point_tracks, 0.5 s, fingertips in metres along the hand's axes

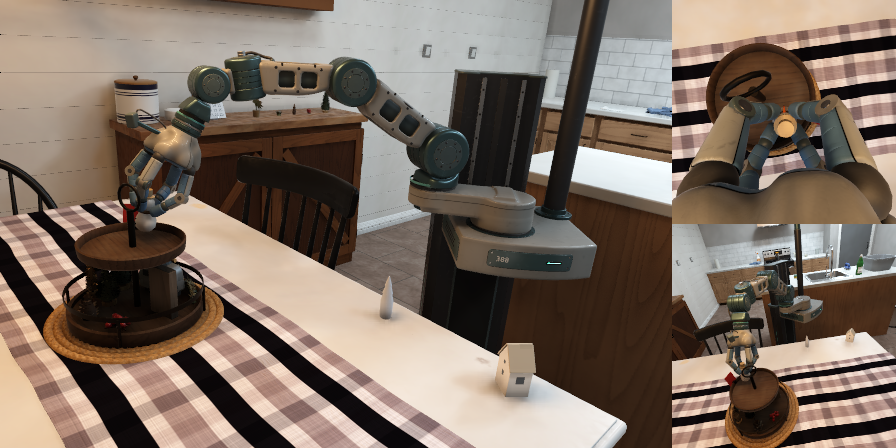R -368 -39 1019, -47 88 5, 10 0 99, 22, tips 0 -18 157, 21 0 157, 0 23 157, -21 0 157. Camera 544, 6 -94 -34
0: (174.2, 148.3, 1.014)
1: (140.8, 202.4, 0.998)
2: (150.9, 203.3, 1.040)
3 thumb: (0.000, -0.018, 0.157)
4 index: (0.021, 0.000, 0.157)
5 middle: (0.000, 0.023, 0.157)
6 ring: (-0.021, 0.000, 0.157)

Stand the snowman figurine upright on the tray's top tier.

0: (174.6, 154.7, 1.019)
1: (143.1, 208.8, 1.010)
2: (149.5, 209.2, 1.038)
3 thumb: (0.000, -0.015, 0.156)
4 index: (0.016, 0.003, 0.155)
5 middle: (-0.001, 0.011, 0.152)
6 ring: (-0.014, 0.003, 0.153)
